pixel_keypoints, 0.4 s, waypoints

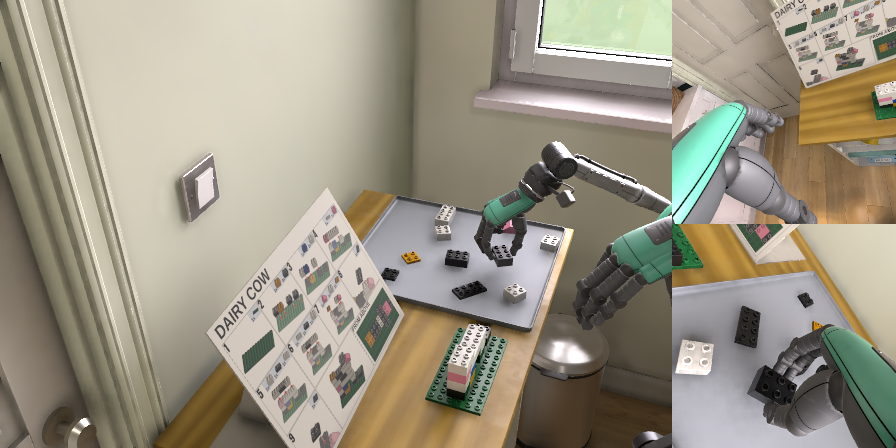R 340 56 1462, 4 84 54, -100 8 -4, 30, tips 15 21 125, 24 66 125, 7 65 126, -10 40 66, -21 39 60. L 355 99 854, 5 84 54, 100 -5 -1, 96, tips 15 12 123, 21 -106 124, 4 -106 125, -13 -107 122, -28 -104 102. Base. Camera 909, -5 -84 -54

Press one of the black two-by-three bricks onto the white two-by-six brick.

R645472448649549448632549452t501516497i500492499m499497498r500500496l501501496 L809496500 B500500500
